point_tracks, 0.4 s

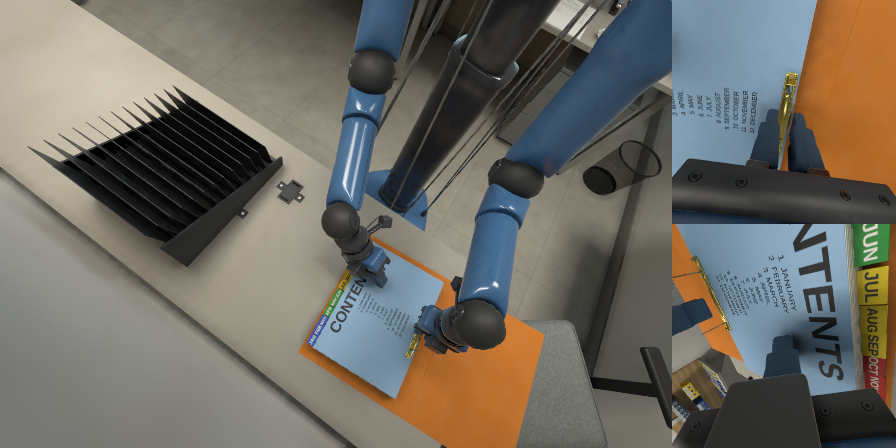R 109 138 734, 45 65 62, -68 -20 71, 0. L 202 243 682, -11 38 92, 85 51 -11, 15. Base. Camera 760, 11 -37 -92
0: (360.1, 250.7, 0.660)
1: (382.9, 280.9, 0.727)
2: (376.5, 278.1, 0.741)
10: (447.6, 326.9, 0.571)
11: (430.5, 334.2, 0.680)
12: (416.7, 325.6, 0.684)
base: (0.000, 0.000, 0.000)

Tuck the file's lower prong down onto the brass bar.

0: (360.0, 250.9, 0.662)
1: (382.6, 280.9, 0.729)
2: (376.3, 278.1, 0.743)
10: (458.5, 307.4, 0.568)
11: (439.6, 317.7, 0.677)
12: (425.7, 309.4, 0.681)
